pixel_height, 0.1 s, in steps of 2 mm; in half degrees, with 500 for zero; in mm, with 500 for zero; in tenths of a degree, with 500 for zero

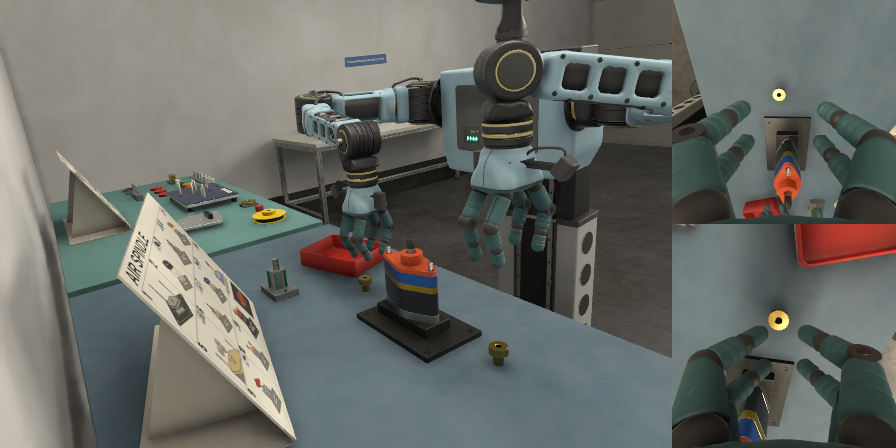R 29 345 905, 0 100 0, 75 1 67, 26, tips 18 -22 131, 19 20 131, -19 20 130, -19 -20 130. L 201 240 593, 0 100 0, -85 0 -53, 59, tips 18 38 131, 19 -38 131, -19 -38 131, -19 38 131. Base. Camera 1297, -3 30 95, 99 11 0

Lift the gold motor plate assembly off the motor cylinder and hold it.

R364241483501568499499t500499501i500501501m500501501r500499501 L506245528500500500499t500500500i500500500m500500500r500500500 B500500500
